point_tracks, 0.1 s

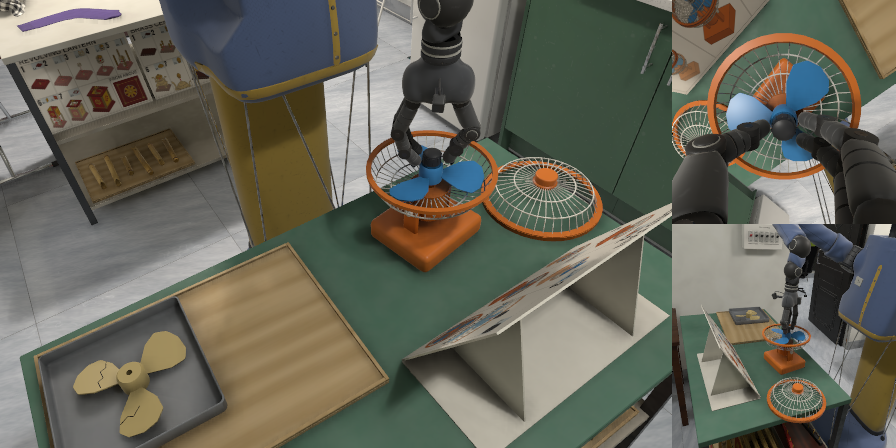R 168 -126 906, 6 71 70, -98 -10 18, 35, tips 0 -30 177, 15 28 178, -15 28 178. Camera 755, -5 -71 -70
0: (436.6, 89.1, 0.822)
1: (447.4, 151.7, 0.901)
2: (415.4, 149.4, 0.911)
3: (0.000, -0.030, 0.177)
4: (0.015, 0.028, 0.178)
5: (-0.015, 0.028, 0.178)

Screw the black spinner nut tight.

0: (436.4, 88.6, 0.823)
1: (446.3, 147.1, 0.910)
2: (416.5, 153.0, 0.904)
